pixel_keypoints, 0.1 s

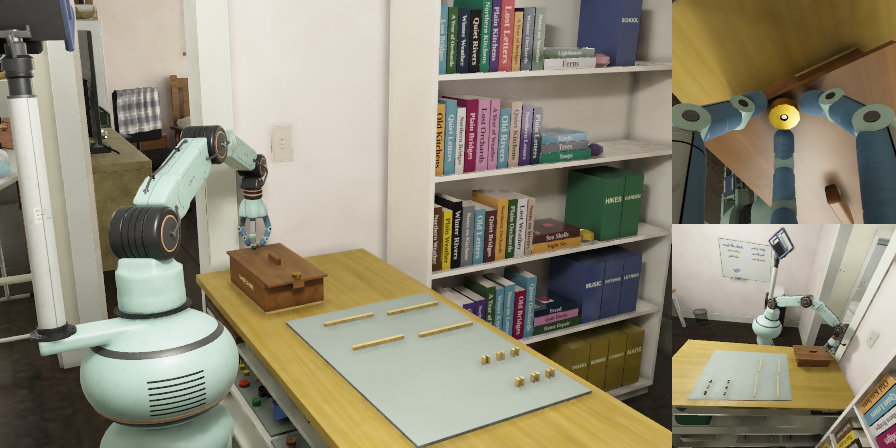R -258 60 2203, 0 96 28, 88 13 -46, 30, tips 0 -24 147, 20 11 147, -20 11 147. Base. Camera 1586, -1 -96 -28

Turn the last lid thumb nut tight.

R417473500412527495425527505t500500500i501499500m500500500 B500500500
